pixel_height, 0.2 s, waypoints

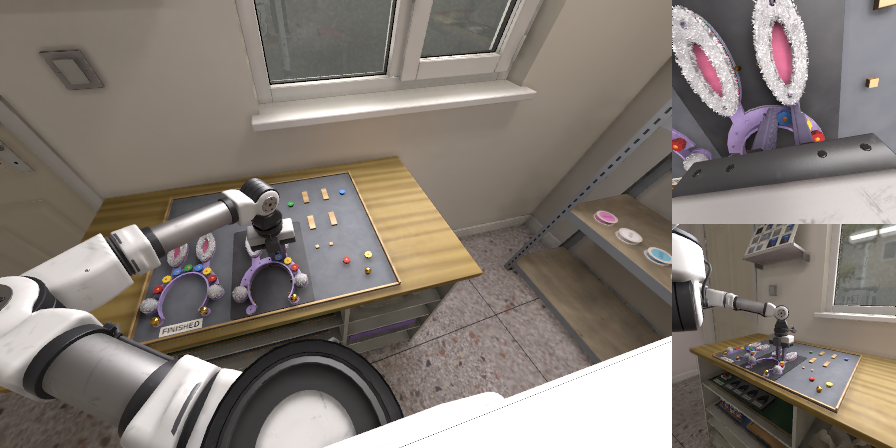R -163 570 378, 0 100 0, 96 0 27, 20. Base. Camera 597, 0 75 66, 100 0 0

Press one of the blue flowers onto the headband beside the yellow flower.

R278255025500500500480 B500500500
